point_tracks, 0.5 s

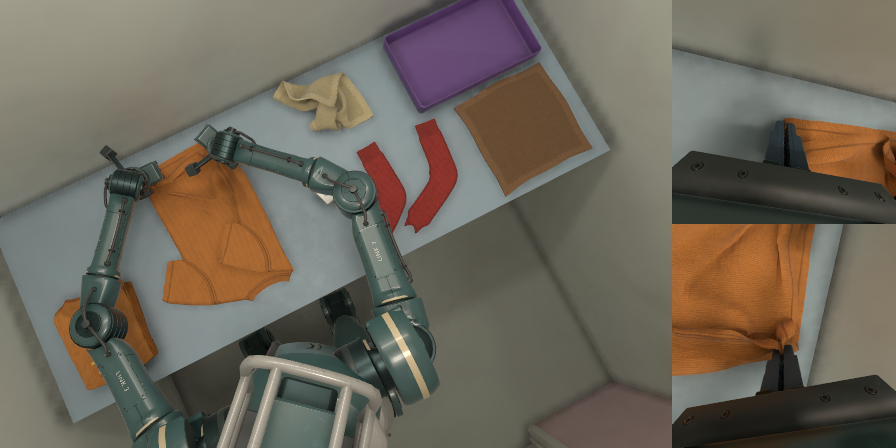R -307 -194 1243, -36 -14 92, -71 -60 -37, 3. L -487 -123 1257, -17 -19 97, 89 -44 7, 4. Base. Camera 2061, 0 -13 -99
0: (220.5, 146.6, 1.132)
1: (217.4, 149.6, 1.247)
2: (210.2, 143.6, 1.239)
10: (134.7, 180.0, 1.141)
11: (149.2, 173.0, 1.258)
12: (140.7, 177.0, 1.256)
base: (0.000, 0.000, 0.000)

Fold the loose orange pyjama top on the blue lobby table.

0: (216.8, 148.9, 1.150)
1: (212.6, 152.7, 1.264)
2: (204.0, 148.4, 1.254)
10: (135.3, 180.6, 1.144)
11: (149.8, 173.5, 1.261)
12: (141.1, 177.6, 1.259)
